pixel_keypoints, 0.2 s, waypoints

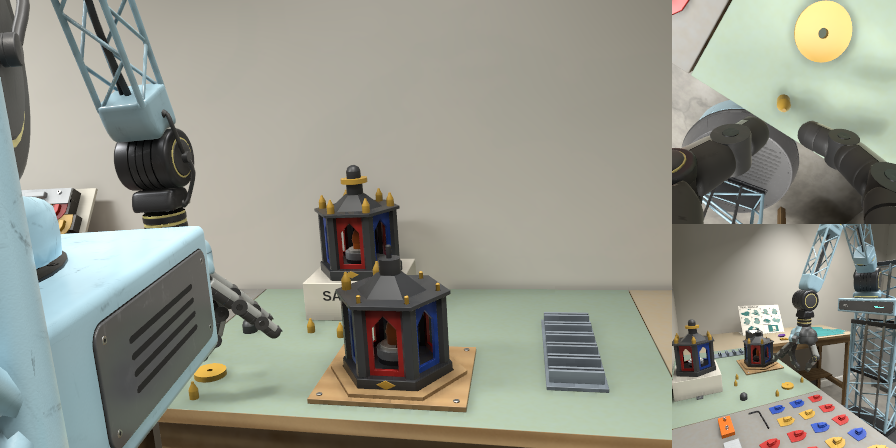R -217 182 935, 11 97 20, 95 -16 28, 22, tips 0 -24 176, 30 125 157, 0 21 178, -30 125 157. Camera 423, -8 -98 -20

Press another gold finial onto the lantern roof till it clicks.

R340587503340708504365699503t500500500i500500500m500500500r500501500
